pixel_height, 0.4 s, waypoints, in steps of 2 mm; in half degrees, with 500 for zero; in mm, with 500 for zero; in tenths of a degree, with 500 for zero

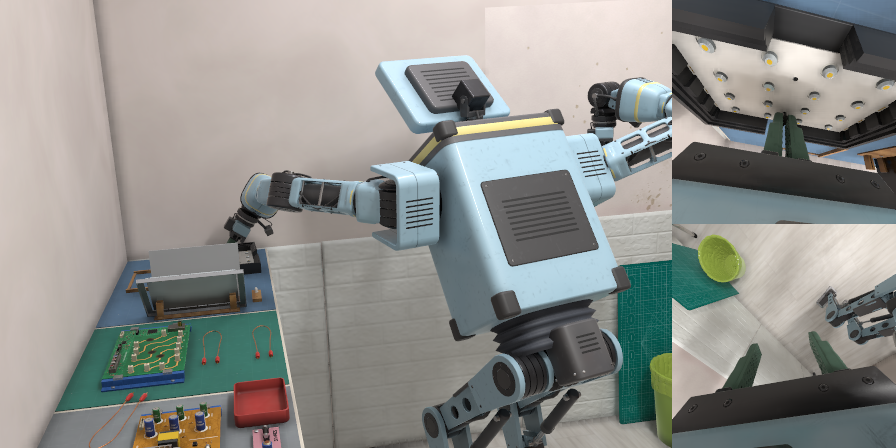R 740 384 2029, 0 100 0, -33 0 -94, 67. L -376 599 2098, -57 82 -8, 14 0 -99, 6. Base. Camera 1411, -1 24 97, 100 6 0

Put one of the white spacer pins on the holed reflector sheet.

L222253409500500500494 B500500500
